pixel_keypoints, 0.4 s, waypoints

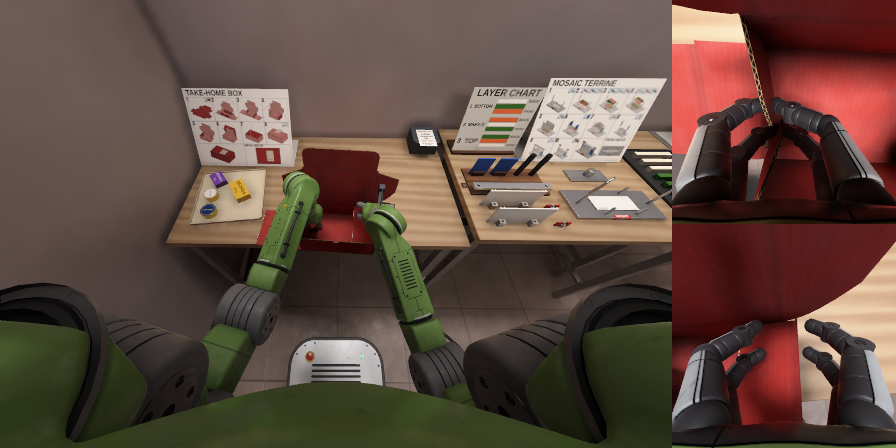R 128 -50 765, 5 -22 97, 100 7 -4, 46, tips 19 -31 146, 18 31 147, -18 31 147, -18 -30 146. L -89 6 809, 1 37 93, 100 5 -3, 0, tips 19 -8 140, 18 -21 143, -18 -12 146, -18 1 145. Base. Head 0 57. Camera 717, 0 -54 -84

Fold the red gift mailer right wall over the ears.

R539501561525485548546487548t500500500i500500500m500500500r500497501 L471482508477503506472503506t500487491i499522493m499535479r499467475 B500500500
